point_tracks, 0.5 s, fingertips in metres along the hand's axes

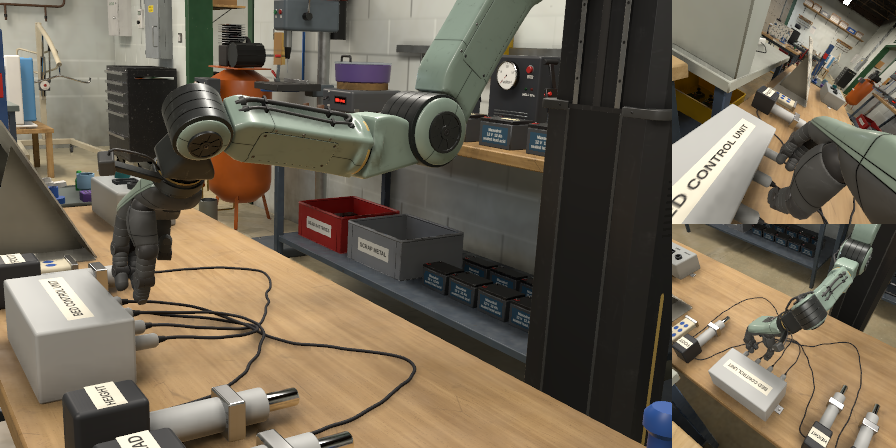R -267 79 1011, -14 98 17, -48 -21 85, 37, tips 19 28 149, 30 84 150, 8 84 150, -13 48 80. Base. Camera 397, 3 -97 -23
0: (143.0, 194.1, 0.991)
1: (140.2, 288.8, 0.987)
2: (129.4, 276.8, 1.036)
3 thumb: (0.019, 0.028, 0.149)
4 index: (0.030, 0.084, 0.150)
5 middle: (0.008, 0.084, 0.150)
6 ring: (-0.013, 0.048, 0.080)
base: (0.000, 0.000, 0.000)

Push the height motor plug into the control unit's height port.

0: (202.1, 168.7, 1.026)
1: (176.9, 257.2, 0.998)
2: (160.7, 244.7, 1.057)
3 thumb: (0.019, 0.022, 0.149)
4 index: (0.030, 0.091, 0.150)
5 middle: (0.008, 0.091, 0.150)
6 ring: (-0.013, 0.049, 0.080)
